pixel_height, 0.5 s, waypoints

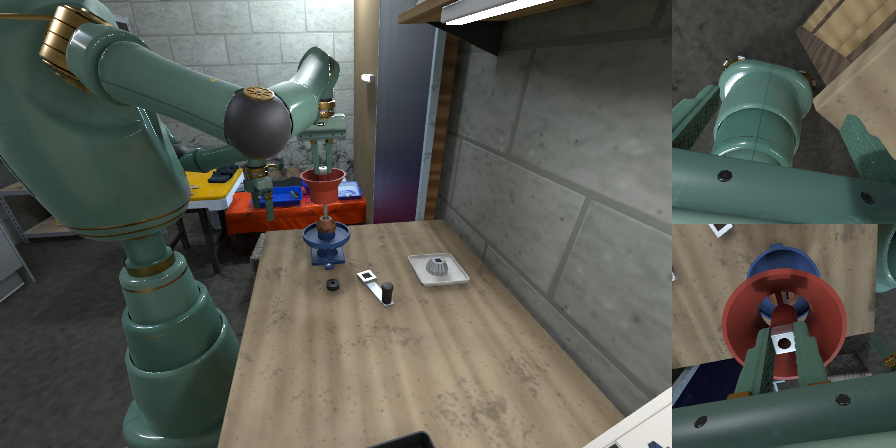R -38 219 710, 0 100 0, -99 0 -10, 19. L -252 418 906, 0 100 0, 56 0 -83, 110. Base. Camera 473, -1 46 89, 100 3 0

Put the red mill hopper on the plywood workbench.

R316151302500505500488 L262209055 B500500500
